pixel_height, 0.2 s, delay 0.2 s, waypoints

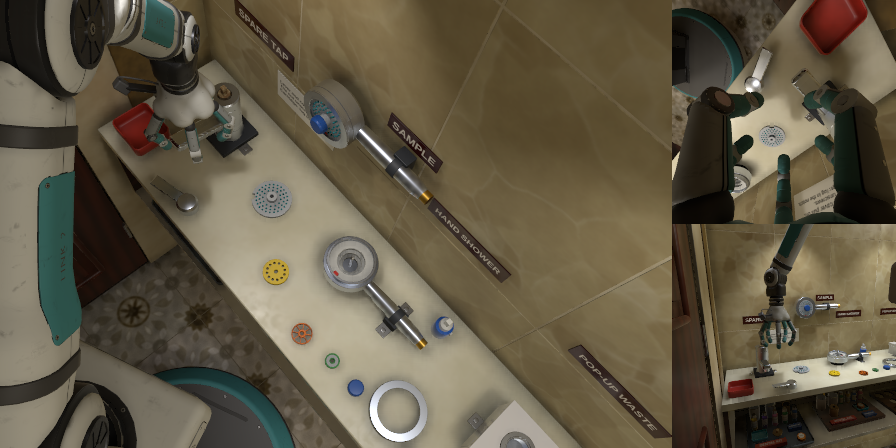R -174 897 556, 0 100 0, 85 0 53, 84, tips 0 -50 147, 48 -16 147, 30 41 147, -29 40 147, -47 -16 147. Camera 1073, 9 92 39, 100 -10 0

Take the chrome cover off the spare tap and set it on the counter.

R212089195499435500501t500500500i500500500m500500500r500500500l500500500
